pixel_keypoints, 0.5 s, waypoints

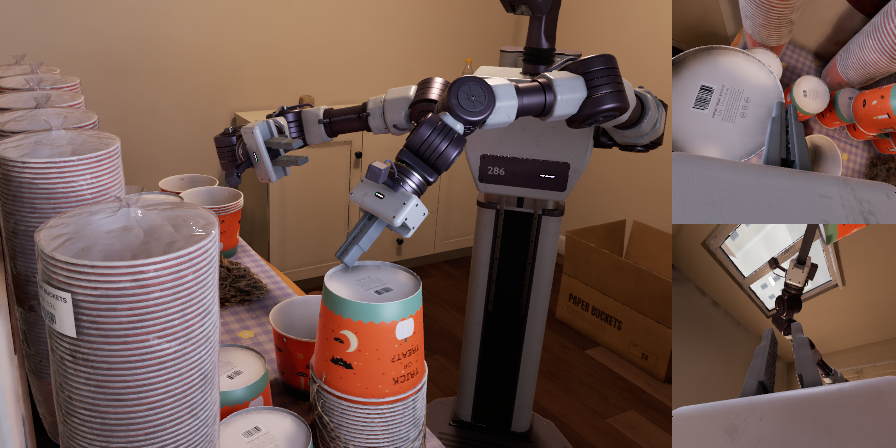R -59 -123 1146, 64 11 -76, 29 88 36, 20. L 5 59 948, -62 78 -11, -60 -38 71, 1. Camera 1444, 3 -93 -36

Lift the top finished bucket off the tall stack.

R427390500 L581446473519527507521534508
